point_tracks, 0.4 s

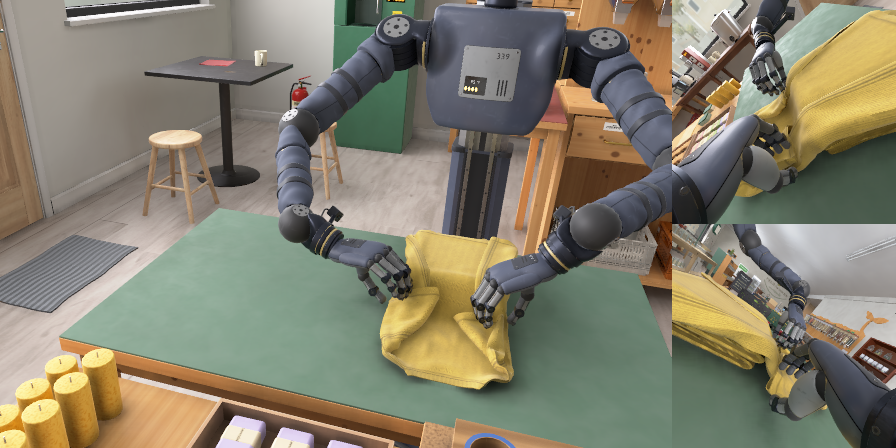R 106 127 1028, 48 87 12, 75 -34 -57, 40, tips 15 19 124, 21 74 126, 4 75 125, -12 75 121, -28 77 110. L 284 159 961, -9 90 43, 99 13 -7, 30, tips 15 -25 125, 21 -69 126, 4 -70 125, -13 -70 122, -28 -72 109. Base. Camera 583, 3 -90 -43
0: (361.1, 235.7, 1.014)
1: (379.1, 295.6, 1.045)
2: (405.2, 286.9, 1.011)
3: (0.015, 0.019, 0.124)
4: (0.021, 0.074, 0.126)
5: (0.004, 0.075, 0.125)
6: (-0.012, 0.075, 0.121)
7: (-0.028, 0.077, 0.110)
10: (513.7, 254.2, 0.910)
11: (512.6, 316.6, 0.959)
12: (483.8, 312.6, 0.963)
13: (0.015, -0.025, 0.125)
14: (0.021, -0.069, 0.126)
15: (0.004, -0.070, 0.125)
16: (-0.013, -0.070, 0.122)
17: (-0.028, -0.072, 0.109)
base: (0.000, 0.000, 0.000)

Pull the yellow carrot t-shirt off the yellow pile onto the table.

0: (360.2, 237.5, 1.015)
1: (379.3, 296.9, 1.045)
2: (403.1, 289.1, 1.014)
3: (0.015, 0.023, 0.124)
4: (0.021, 0.071, 0.125)
5: (0.004, 0.074, 0.125)
6: (-0.012, 0.069, 0.121)
7: (-0.028, 0.071, 0.110)
10: (514.2, 254.8, 0.909)
11: (511.6, 317.1, 0.958)
12: (485.8, 313.5, 0.962)
13: (0.015, -0.029, 0.124)
14: (0.021, -0.066, 0.125)
15: (0.004, -0.069, 0.124)
16: (-0.013, -0.063, 0.122)
17: (-0.028, -0.065, 0.109)
